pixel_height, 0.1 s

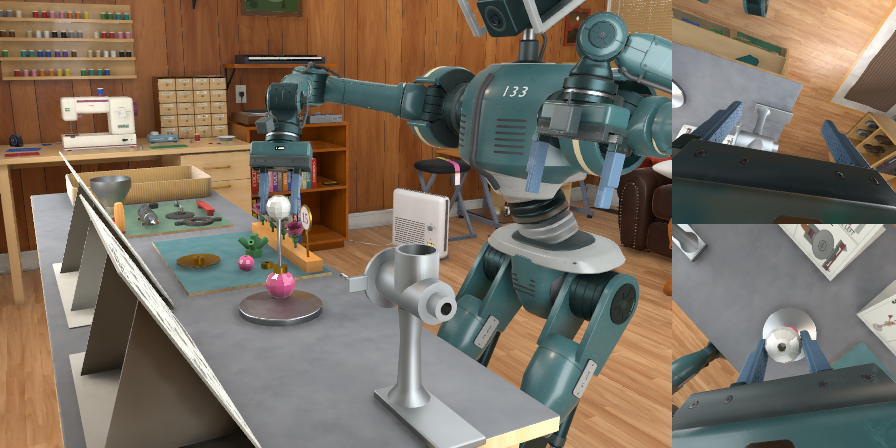R -106 265 1163, -4 92 -39, -100 -1 8, 45. L 319 178 880, -17 98 -10, 51 0 -86, 110. Base. Camera 467, 0 25 97, 100 0 0

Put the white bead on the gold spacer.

R279229159500500500490 L565190289 B500500500
